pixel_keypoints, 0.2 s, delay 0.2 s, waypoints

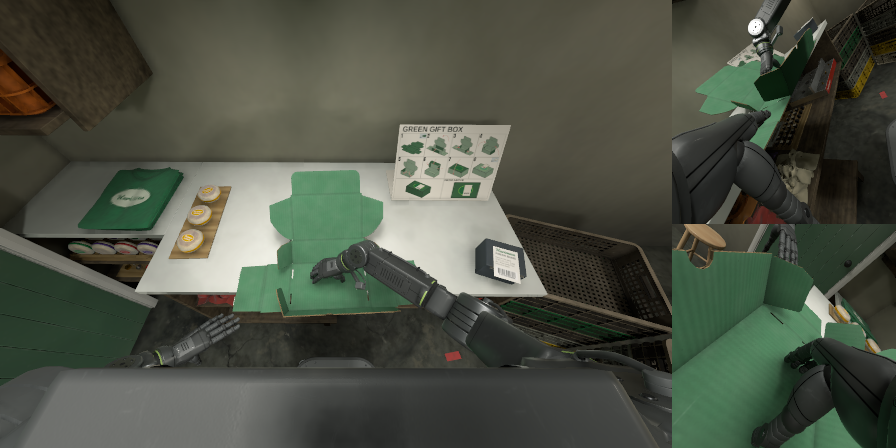R -25 191 758, -2 56 82, -100 -1 -2, 81, tips 13 -7 103, 18 89 104, 3 90 105, -11 90 102, -24 88 86. L -340 348 640, 18 44 88, -72 67 -19, 81, tips 13 20 99, 22 -121 82, 3 -128 87, -15 -122 82, -34 -103 72. Base. Head 0 55. Camera 1563, 0 -57 -82

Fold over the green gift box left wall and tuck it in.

R490563512506584507478584511t501501500i500500501m500498502r500500500l500500500 L354693499380707501399656503t500500500i500499498m500498497r500500500l500499499 B500500500
